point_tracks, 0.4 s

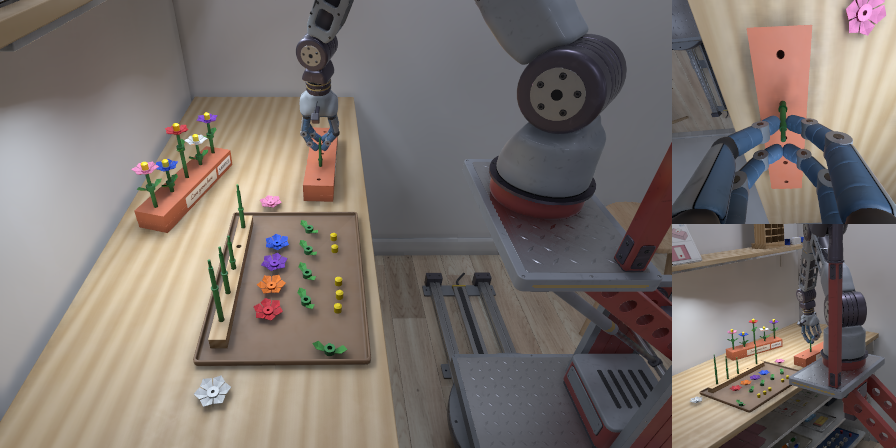R -41 -216 1183, 0 68 74, -100 -4 4, 4, tips 18 -11 147, 18 9 148, -18 5 147, -18 -8 147. Base. Camera 658, 1 -80 -60
0: (317.9, 99.5, 1.094)
1: (324.0, 140.2, 1.182)
2: (314.7, 139.9, 1.183)
3: (0.018, -0.011, 0.147)
4: (0.018, 0.009, 0.148)
5: (-0.018, 0.005, 0.147)
6: (-0.018, -0.008, 0.147)
base: (0.000, 0.000, 0.000)

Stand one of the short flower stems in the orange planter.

0: (318.0, 101.1, 1.097)
1: (323.2, 141.5, 1.185)
2: (315.5, 141.3, 1.185)
3: (0.018, -0.009, 0.146)
4: (0.018, 0.006, 0.147)
5: (-0.018, 0.003, 0.146)
6: (-0.018, -0.006, 0.145)
